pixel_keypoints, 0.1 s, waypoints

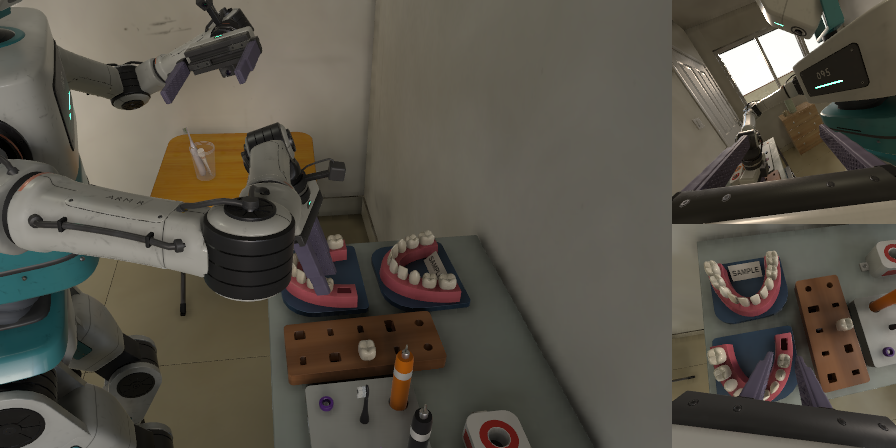R -19 93 924, 30 80 52, -20 59 -78, 40. L -225 -237 909, -6 65 -76, -95 19 24, 128. Base. Camera 690, 2 -80 -60

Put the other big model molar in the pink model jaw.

R472484461502561453485594455 L384248500 B500500500
